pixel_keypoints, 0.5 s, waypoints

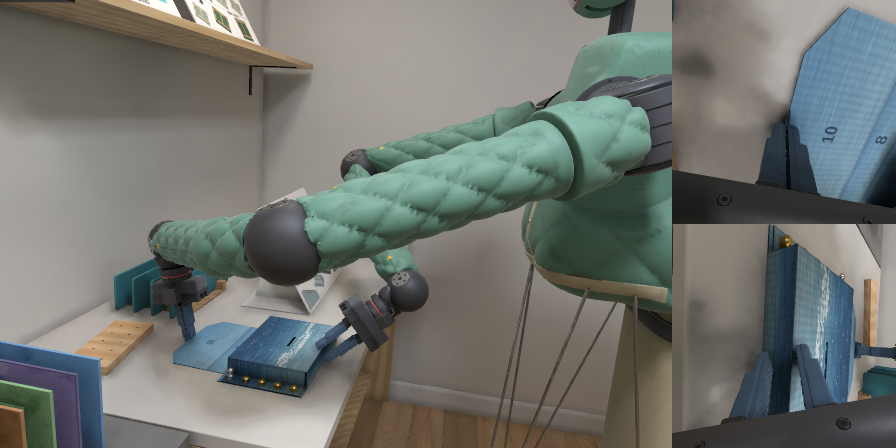R -20 260 1054, -81 58 -4, -55 -78 -29, 25. L -328 239 1138, 15 97 17, 96 -10 -28, 1. Base. Camera 517, 5 -97 -22

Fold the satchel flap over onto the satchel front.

R534637501493698501483679503 L354550484361629489356628487 B500500500
